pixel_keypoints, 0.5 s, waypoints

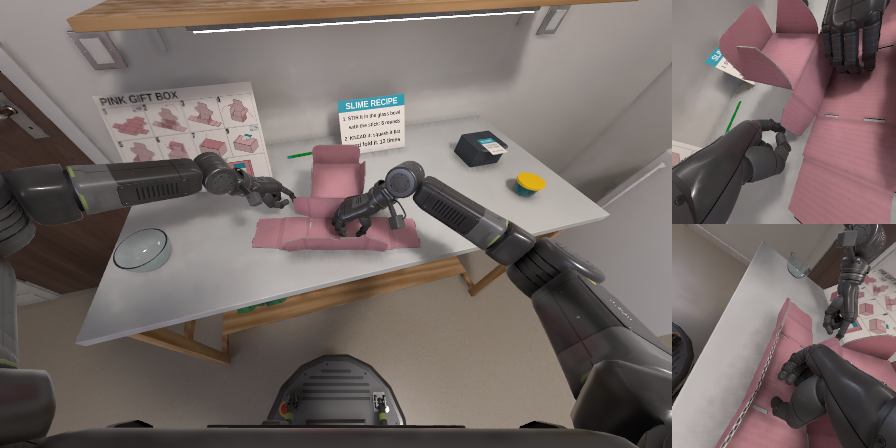R 43 25 635, 0 61 79, -100 -8 6, 26, tips 16 27 123, 21 67 124, 4 69 124, -13 73 122, -27 74 110. L -181 -42 676, -1 62 79, -65 60 -47, 0, tips 33 -78 95, 29 -110 121, 5 -40 64, -10 -37 59, -22 -37 55. Base. Head 0 48. Camera 1332, 0 -62 -79

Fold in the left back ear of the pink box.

R517475521523518517505516518t500498502i500504502m500502501r500500500l500500500 L433442491440490493445484492t500500499i500500500m500500500r500500501l500500500 B500500500 E501501
